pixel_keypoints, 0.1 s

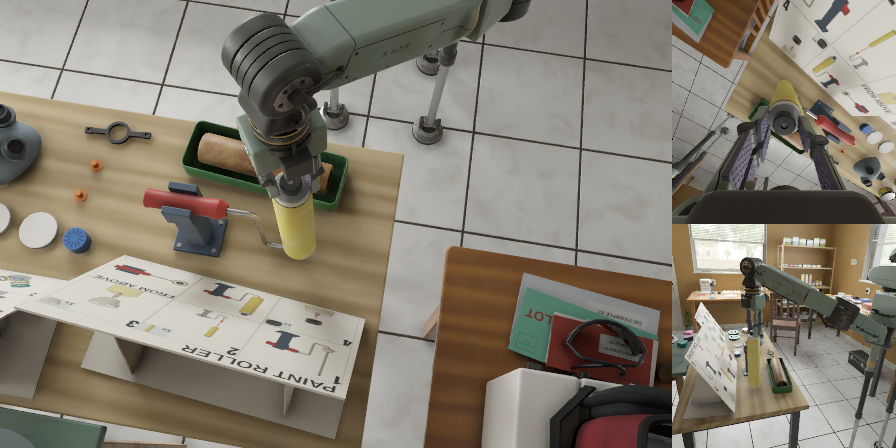R -57 -56 790, 0 34 94, -91 39 -14, 36. Base. Camera 1790, 1 -34 -94

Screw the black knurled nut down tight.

R446364499468408504439455495 B500500500
